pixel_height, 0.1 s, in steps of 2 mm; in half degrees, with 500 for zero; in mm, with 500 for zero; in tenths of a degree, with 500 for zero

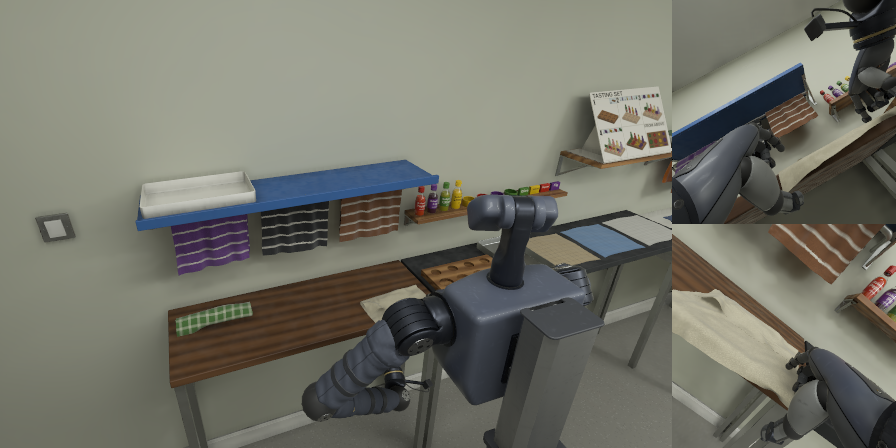R 349 974 1206, -20 92 33, -41 -38 83, 60, tips 15 -3 124, 15 99 125, 7 43 74, -10 40 66, -21 39 59. L 171 974 1090, -12 17 98, 2 99 -17, 42, tips 15 -7 124, 15 -86 125, 6 -44 74, -10 -40 66, -21 -39 59. Base. Camera 1816, 0 45 89, 100 1 0

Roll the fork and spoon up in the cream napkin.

R433312420499500500497t500500500i500494501m500500499r500500500l500500500 L387332421500500500501t500499500i500500500m500501500r500500499l500500500 B500500500
